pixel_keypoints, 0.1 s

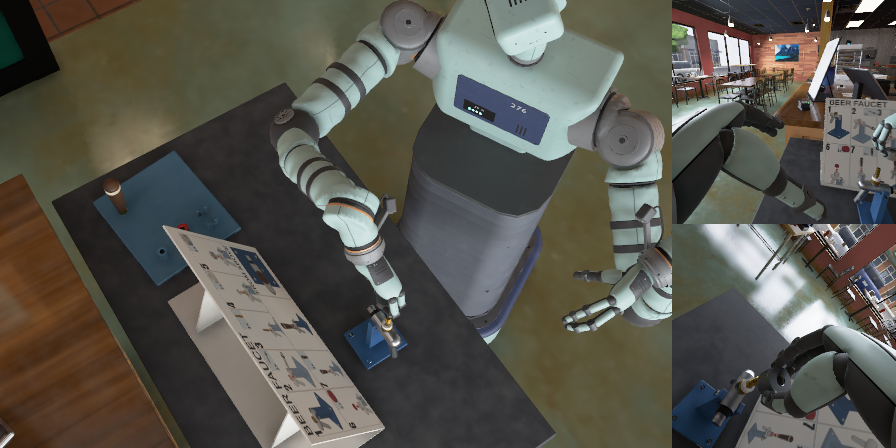R 83 127 1400, -1 46 89, 52 76 -39, 22, tips 12 22 104, 20 56 105, 5 56 105. L 374 116 1289, -78 18 60, 34 -68 65, 81, tips 13 10 103, 18 -89 104, 3 -89 105. Base. Camera 1522, 2 -46 -89

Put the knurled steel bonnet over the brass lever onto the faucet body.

R558583508548616505558634510t503517495i498491498m501492497 L812593500 B500500500
